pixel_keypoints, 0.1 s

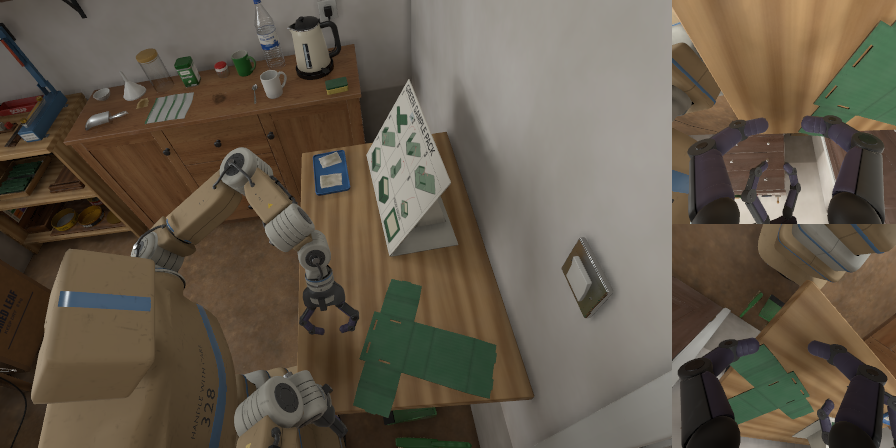R -25 380 799, 13 46 88, -68 -61 41, 52, tips 0 -35 133, 0 34 134. L -8 256 893, 16 86 48, 99 -13 -11, 35, tips 0 27 130, 0 -24 130. Base. Camera 922, -16 -59 -79

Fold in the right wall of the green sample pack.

R477763502500791500475746503t500500500i500501500 L486601502509658501483662502t500500500i500499500 B518528457
